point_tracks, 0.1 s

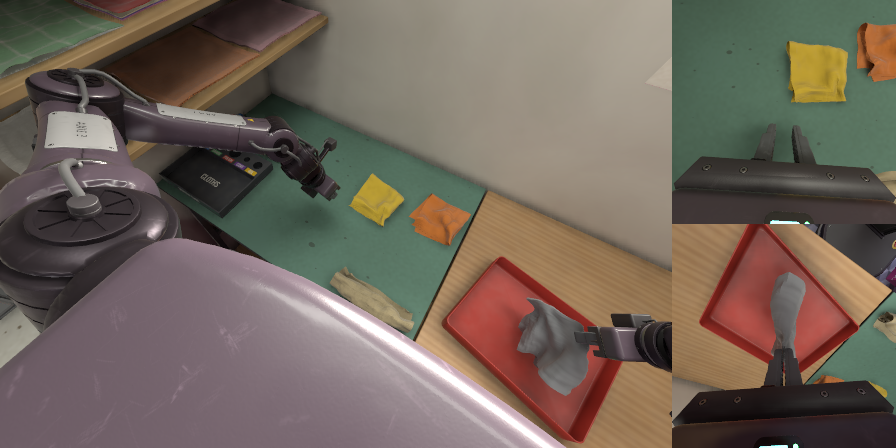R 481 219 519, 1 30 95, -100 -2 2, 3. L -19 -94 790, 30 20 93, 71 60 -36, 22. Base. Head 35 59. Camera 762, 0 -51 -86
0: (654.4, 344.5, 0.405)
1: (591.1, 337.0, 0.519)
2: (578.9, 336.6, 0.519)
10: (313.1, 175.7, 0.678)
11: (333.7, 194.9, 0.783)
12: (323.5, 186.8, 0.798)
base: (0.000, 0.000, 0.000)
head: (0.608, 1.037)

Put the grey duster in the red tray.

0: (658.3, 347.0, 0.422)
1: (596.5, 339.1, 0.536)
2: (584.2, 338.7, 0.537)
10: (313.0, 175.6, 0.679)
11: (333.7, 194.7, 0.783)
12: (323.5, 186.6, 0.798)
